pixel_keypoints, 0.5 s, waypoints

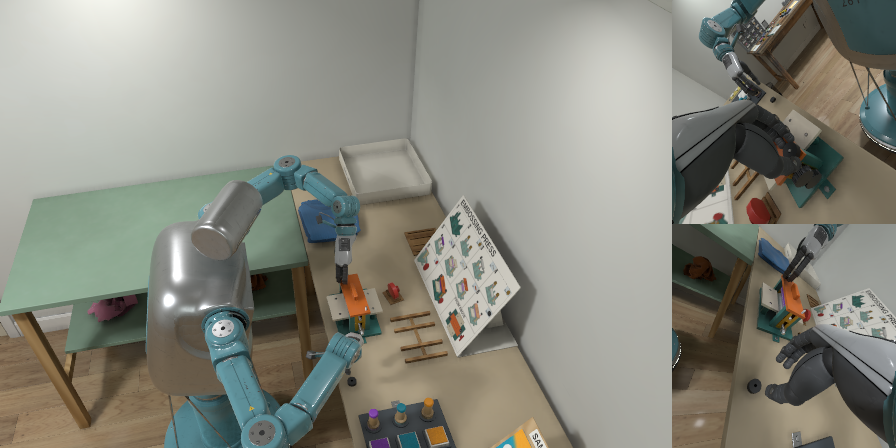R 41 382 1592, 3 76 65, 32 -63 71, 37, tips 15 21 124, 24 73 125, 6 73 125. L 20 163 1819, 3 76 65, 1 -65 76, 23, tips 15 -26 124, 24 -63 125, 6 -64 125. Base. Camera 1423, -3 -76 -65

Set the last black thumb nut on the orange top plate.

R513664500511716502517695498t500500500i500500500m500500500 L504534500505571496505580504t501483496i498512497m500511497 B500500500
